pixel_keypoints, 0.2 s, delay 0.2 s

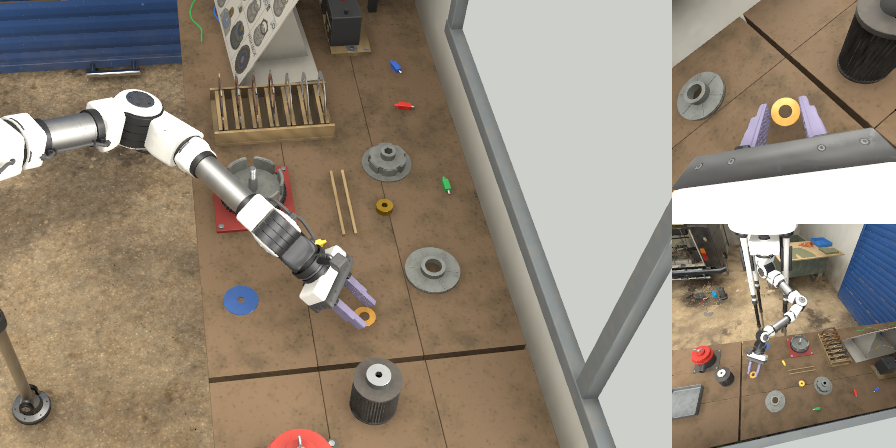R 49 159 1713, 67 64 37, -35 72 -60, 41. Base. Camera 2274, 6 -63 -78

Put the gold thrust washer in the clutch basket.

R449488497500530499491564500 B500500500
